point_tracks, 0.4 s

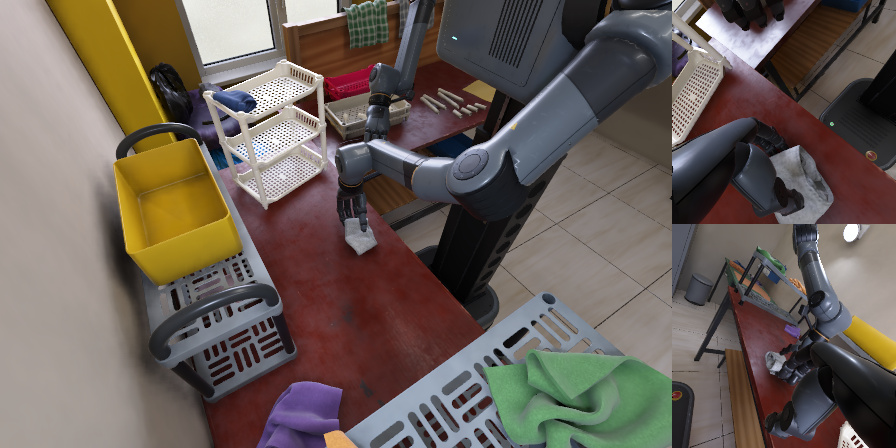R 129 -211 994, -2 83 56, -22 55 -81, 52, tips 17 13 124, 27 81 125, 6 81 125, -16 81 121. L 65 -3 932, 20 92 33, 26 27 -93, 56, tips 17 -10 124, 27 -83 125, 6 -83 125, -16 -82 121. Base. Camera 743, -3 -66 -75
0: (381.7, 112.9, 0.927)
1: (379.0, 148.8, 1.023)
2: (376.4, 157.7, 0.965)
3: (0.017, 0.013, 0.124)
4: (0.027, 0.081, 0.125)
5: (0.006, 0.081, 0.125)
6: (-0.016, 0.081, 0.121)
10: (350.2, 180.9, 0.893)
11: (362.4, 225.6, 0.897)
12: (353.7, 218.3, 0.968)
13: (0.017, -0.010, 0.124)
14: (0.027, -0.083, 0.125)
15: (0.006, -0.083, 0.125)
16: (-0.016, -0.082, 0.121)
base: (0.000, 0.000, 0.000)

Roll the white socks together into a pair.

0: (381.8, 112.9, 0.927)
1: (379.0, 148.8, 1.023)
2: (376.4, 157.7, 0.965)
3: (0.016, 0.012, 0.124)
4: (0.026, 0.081, 0.125)
5: (0.006, 0.081, 0.124)
6: (-0.016, 0.081, 0.122)
10: (353.1, 181.1, 0.867)
11: (361.5, 225.5, 0.906)
12: (351.7, 211.4, 0.968)
14: (0.027, -0.084, 0.125)
15: (0.006, -0.084, 0.125)
16: (-0.015, -0.084, 0.121)
